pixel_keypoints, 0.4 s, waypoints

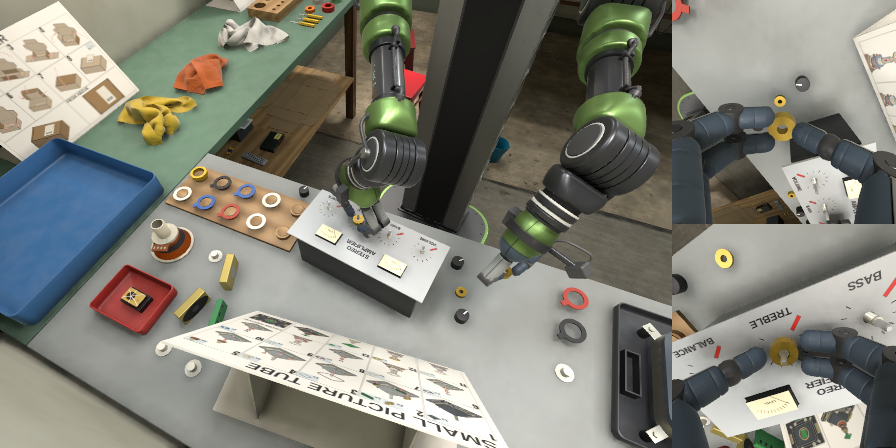R 45 -5 720, 5 58 81, 66 59 -46, 25, tips 0 -22 129, 12 21 130, -12 20 130. L 278 82 590, 4 58 81, -84 46 -29, 13, tips 0 15 129, 12 -16 130, -12 -14 130. Base. Camera 703, -4 -58 -81

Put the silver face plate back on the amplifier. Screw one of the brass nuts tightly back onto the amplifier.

R521436499509498483532492516t500500500i500499500m500499500 L694511500661576503668567497t500494497i500508495m500504498 B500500500
